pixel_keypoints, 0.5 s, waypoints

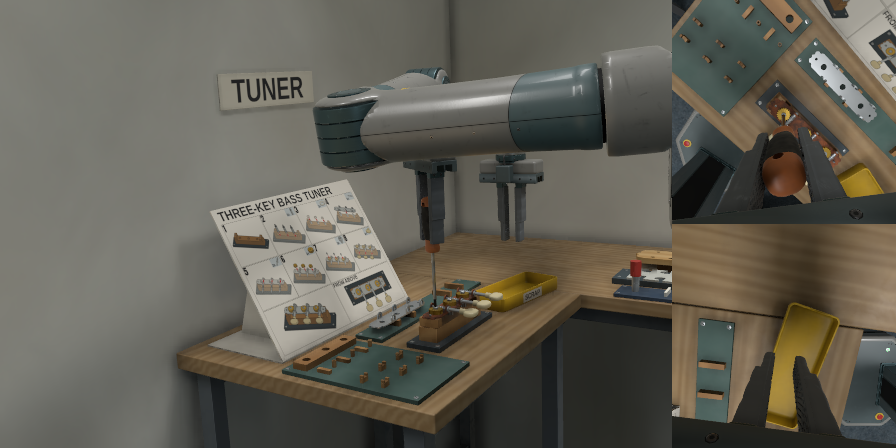R 388 24 1606, 7 98 18, 80 5 -59, 22. L 172 20 1312, 7 98 18, -29 -15 94, 33. Base. Camera 475, -6 -98 -19

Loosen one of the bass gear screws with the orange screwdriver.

R673434500 L593416501604511491586518511 B500499500
